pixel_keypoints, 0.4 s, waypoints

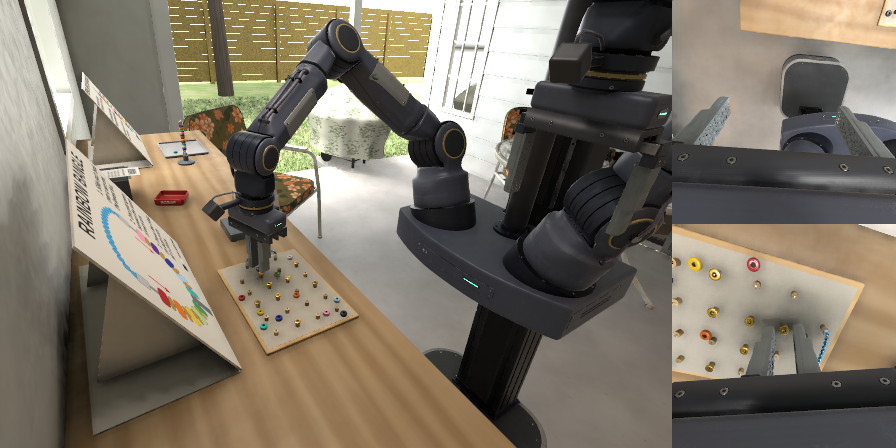R -152 77 738, -5 88 47, -80 -32 51, 18. L 253 -27 420, -5 88 47, -53 -42 74, 110. Base. Camera 466, 5 -88 -47

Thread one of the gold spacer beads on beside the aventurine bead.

R420485512429571512416560510 L762296500672434500785499500 B500500500
